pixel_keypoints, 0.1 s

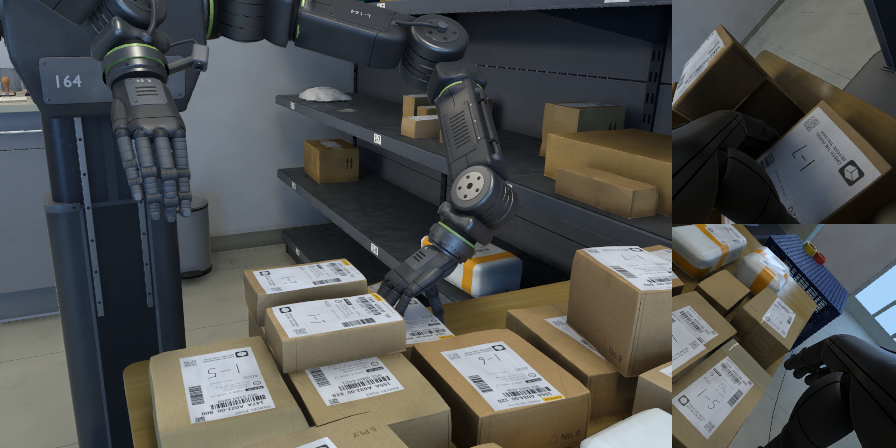R -170 -29 625, -1 95 30, 45 27 -85, 81, tips 13 -10 103, 18 89 104, 3 90 105, -11 90 102, -24 88 86. L 96 138 846, 0 95 31, 96 -8 27, 81, tips 13 10 103, 18 -88 104, 4 -84 105, -10 -83 102, -24 -82 89. Camera 422, 1 -95 -30

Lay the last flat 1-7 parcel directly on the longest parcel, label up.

R323274500323439500344474500 L572525500598642498539654502t499489502i499503501m500501500r500500500l500500499
